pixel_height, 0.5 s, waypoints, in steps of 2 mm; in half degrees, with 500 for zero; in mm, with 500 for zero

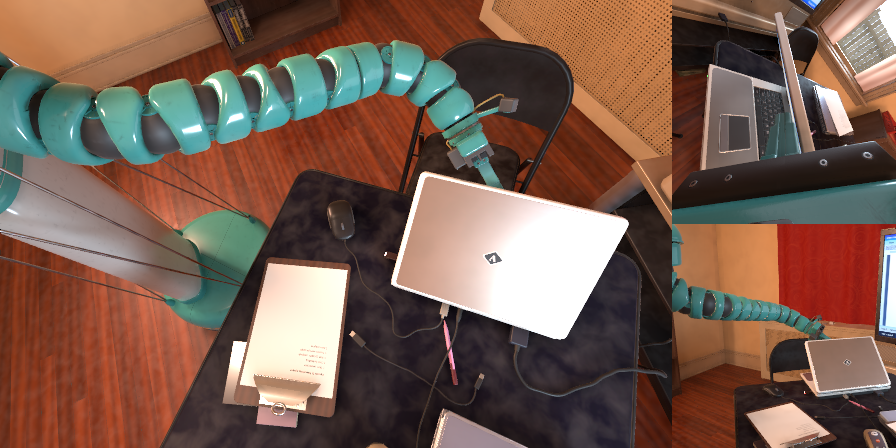R 246 575 319, 47 47 -74, -23 -75 -62, 0. Camera 1483, -11 90 42, 99 12 0

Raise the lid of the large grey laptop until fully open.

R501208477506507502500
